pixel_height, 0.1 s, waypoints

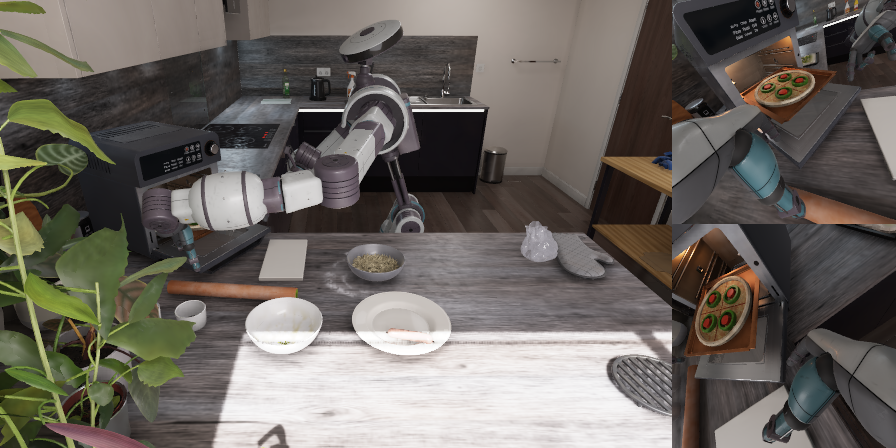R -221 631 1413, -8 52 -85, -70 57 42, 72, tips 21 -5 153, 21 121 154, 9 54 93. L -428 620 1075, 17 97 14, 50 3 -87, 72, tips 22 5 154, 21 -122 154, 9 -55 93. Base. Camera 737, 0 43 90, 100 0 0

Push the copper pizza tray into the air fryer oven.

R275211106500500501499t500501500i501500500m500500500 L195254119492511513499t500500500i500500500m500500500 B500500500
